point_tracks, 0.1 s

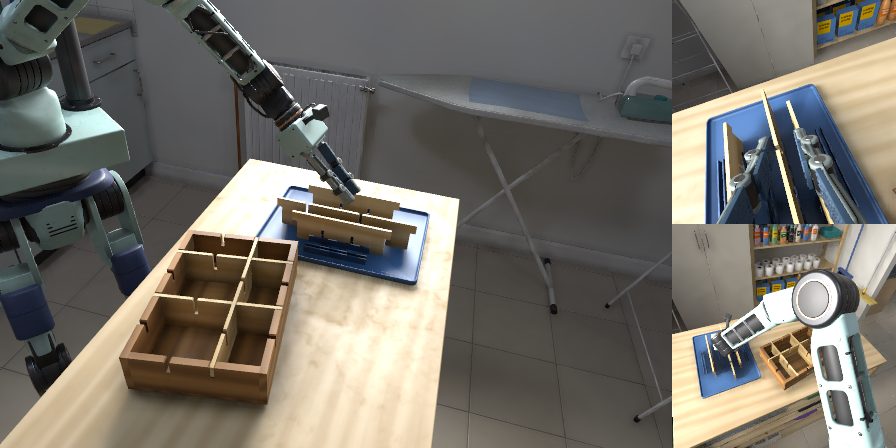R 25 -72 1058, 62 75 25, -33 54 -78, 28. Base. Camera 699, 7 -81 -59
0: (311.2, 145.0, 1.028)
1: (350.0, 183.8, 1.077)
2: (342.9, 194.7, 1.039)
base: (0.000, 0.000, 0.000)

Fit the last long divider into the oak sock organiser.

0: (314.8, 150.2, 1.041)
1: (353.3, 186.5, 1.095)
2: (348.0, 197.8, 1.058)
